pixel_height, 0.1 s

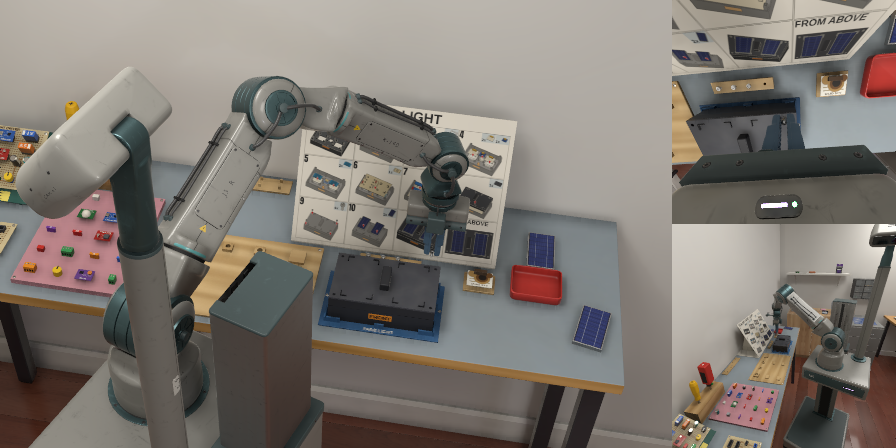R 223 1351 1374, -1 100 0, 99 1 -17, 8. Base. Camera 1453, 2 69 73, 100 -3 0

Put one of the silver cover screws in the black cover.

R436254097500500500492 B500500500
